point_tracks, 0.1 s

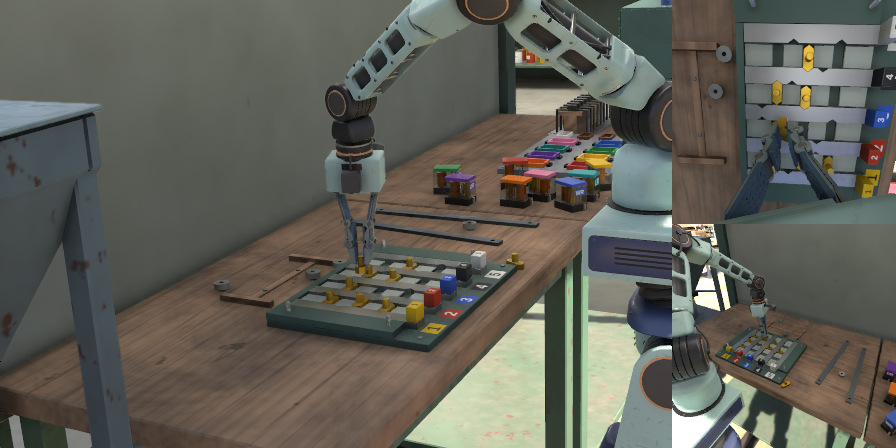R 44 49 1835, 7 93 36, 98 1 -22, 12. Base. Camera 1539, -6 -96 -28
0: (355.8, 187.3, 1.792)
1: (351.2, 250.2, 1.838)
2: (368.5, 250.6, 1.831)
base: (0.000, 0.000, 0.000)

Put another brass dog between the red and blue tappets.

0: (380.4, 190.3, 1.764)
1: (379.5, 254.6, 1.808)
2: (390.1, 255.4, 1.800)
